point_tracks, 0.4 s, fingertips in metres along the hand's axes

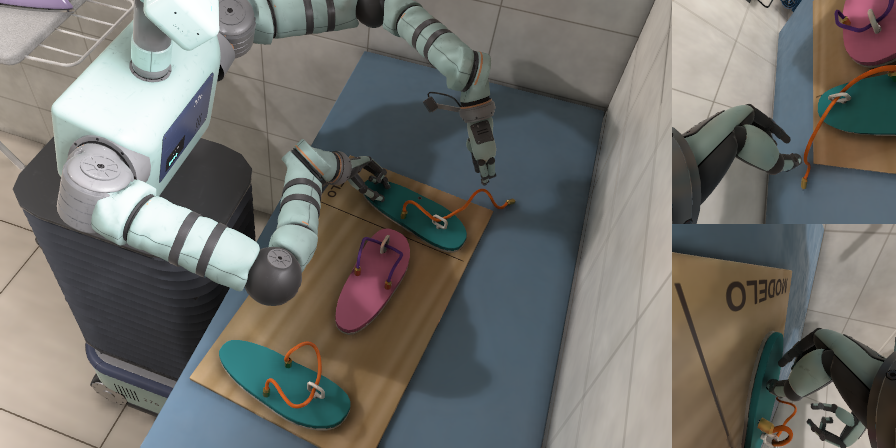R 95 -68 1398, 70 63 34, 36 -72 59, 13, tips 12 21 104, 12 57 105, 6 36 61. L 280 -96 1323, 17 59 79, -23 -75 62, 10, tips 13 -23 104, 13 -56 105, 6 -36 62. Base. Camera 1874, 3 -63 -78
0: (340.5, 150.7, 1.357)
1: (379.1, 195.4, 1.388)
2: (384.2, 184.2, 1.408)
3 thumb: (0.012, 0.021, 0.104)
4 index: (0.012, 0.057, 0.105)
5 middle: (0.006, 0.036, 0.061)
10: (480.2, 129.6, 1.229)
11: (477.3, 167.7, 1.332)
12: (483.1, 178.9, 1.314)
13 thumb: (0.013, -0.023, 0.104)
14 index: (0.013, -0.056, 0.105)
15 middle: (0.006, -0.036, 0.062)
base: (0.000, 0.000, 0.000)

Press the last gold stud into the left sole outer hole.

0: (340.9, 151.6, 1.359)
1: (379.0, 196.7, 1.389)
2: (384.4, 185.0, 1.410)
3 thumb: (0.013, 0.020, 0.104)
4 index: (0.012, 0.058, 0.105)
5 middle: (0.006, 0.036, 0.060)
10: (511.5, 132.8, 1.246)
11: (500.0, 169.5, 1.352)
12: (509.8, 179.5, 1.336)
14 index: (0.012, -0.057, 0.105)
